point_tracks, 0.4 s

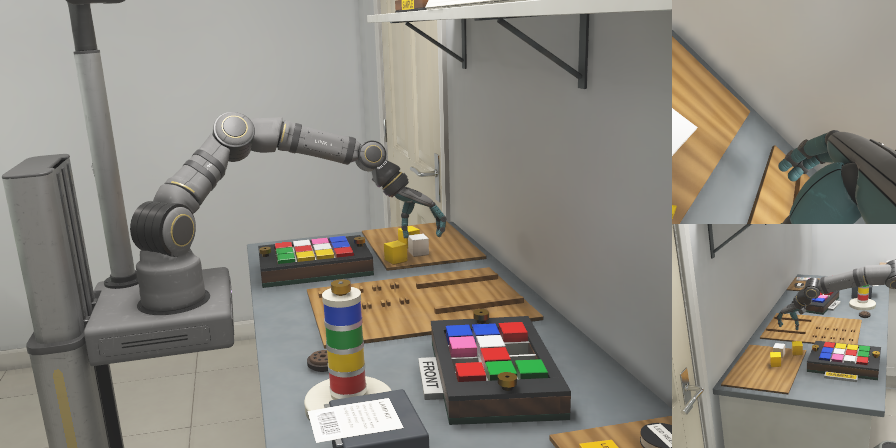R 201 20 1612, 9 98 16, 99 -7 -11, 63, tips 13 1 104, 18 76 105, 3 77 105. Base. Camera 1493, -7 -96 -28
0: (417.9, 180.3, 1.593)
1: (403.8, 232.8, 1.617)
2: (439.4, 230.2, 1.608)
3: (0.013, 0.001, 0.104)
4: (0.018, 0.076, 0.105)
5: (0.003, 0.077, 0.105)
base: (0.000, 0.000, 0.000)

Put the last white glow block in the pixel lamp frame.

0: (412.7, 174.7, 1.698)
1: (400.4, 224.9, 1.705)
2: (432.7, 221.3, 1.718)
5: (0.004, 0.077, 0.105)
